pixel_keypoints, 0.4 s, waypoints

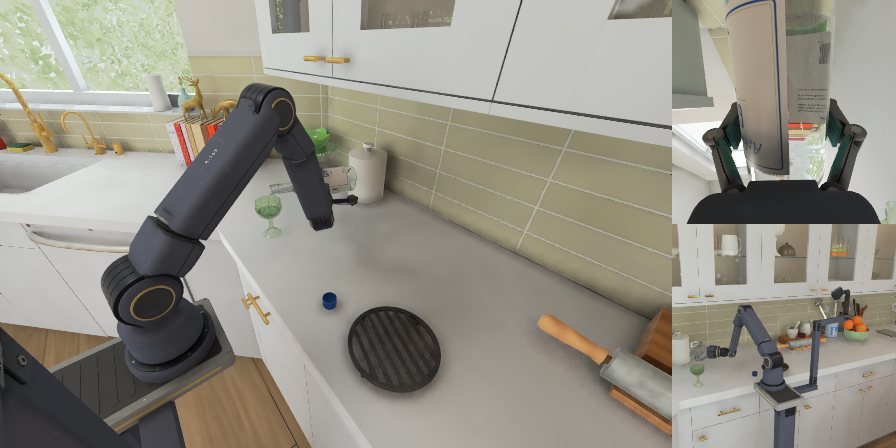R -54 -134 860, -8 -54 84, -4 84 54, 80. Camera 512, 0 -83 -56

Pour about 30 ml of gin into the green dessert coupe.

R483463499483418507481458496
